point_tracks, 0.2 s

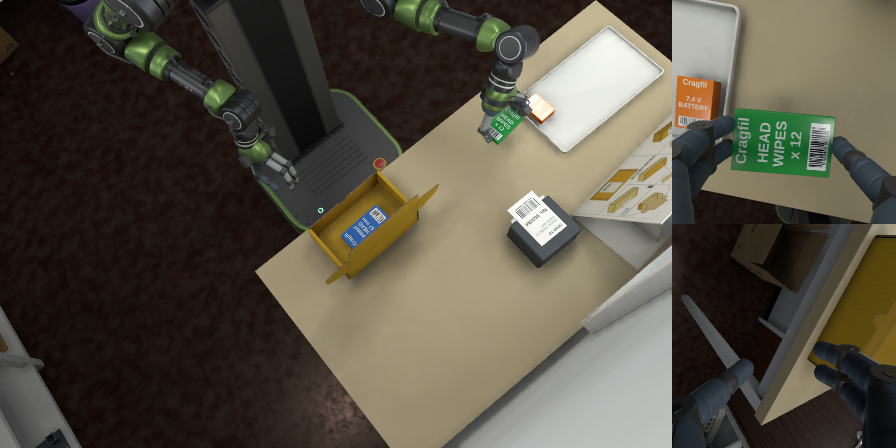R -135 -101 1606, 58 68 44, 67 -10 -73, 54, tips 0 -36 145, 12 35 147, -12 35 147. L 405 -245 1536, 31 39 87, -71 70 -7, 84, tips 0 50 145, 12 -51 146, -12 -51 146. Base. Camera 2334, -14 -31 -94
0: (251.5, 148.5, 1.553)
1: (273.1, 185.3, 1.633)
2: (290.9, 181.1, 1.579)
3: (0.000, -0.036, 0.145)
4: (0.012, 0.035, 0.147)
5: (-0.012, 0.035, 0.147)
10: (497.6, 94.2, 1.432)
11: (486.9, 137.1, 1.533)
12: (516.4, 107.4, 1.540)
13: (0.000, 0.050, 0.145)
14: (0.012, -0.051, 0.146)
15: (-0.012, -0.051, 0.146)
base: (0.000, 0.000, 0.000)

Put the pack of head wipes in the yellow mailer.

0: (251.5, 148.5, 1.553)
1: (273.0, 185.3, 1.633)
2: (291.0, 181.0, 1.579)
3: (0.000, -0.037, 0.146)
10: (473.2, 112.0, 1.421)
11: (466.0, 151.8, 1.523)
12: (491.8, 126.3, 1.528)
13: (0.000, 0.038, 0.145)
14: (0.012, -0.040, 0.146)
15: (-0.012, -0.040, 0.146)
